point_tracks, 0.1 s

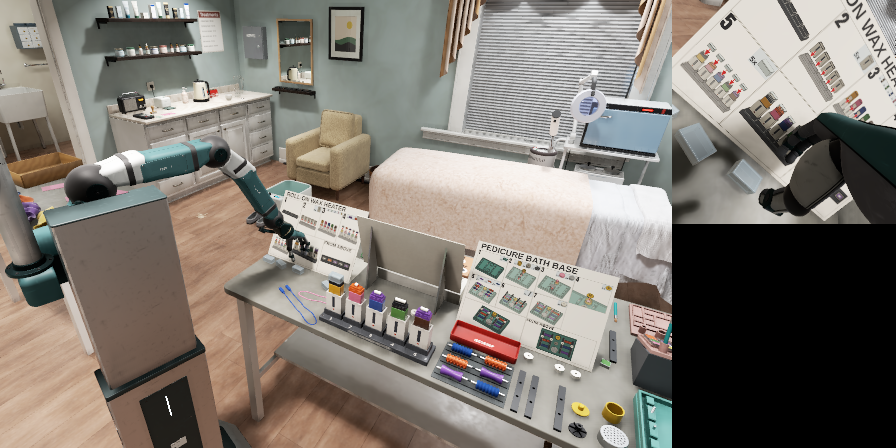R -155 128 1630, 10 92 38, 59 -36 72, 47, tips 15 16 124, 21 78 125, 4 78 125. Base. Camera 958, 1 -89 -46
0: (293.2, 227.5, 1.584)
1: (291.9, 257.6, 1.606)
2: (302.6, 250.8, 1.654)
3: (0.015, 0.016, 0.124)
4: (0.021, 0.078, 0.125)
5: (0.004, 0.078, 0.125)
base: (0.000, 0.000, 0.000)

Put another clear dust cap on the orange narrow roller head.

0: (294.1, 234.8, 1.597)
1: (292.8, 264.5, 1.619)
2: (303.6, 257.5, 1.667)
3: (0.015, 0.015, 0.124)
4: (0.021, 0.077, 0.125)
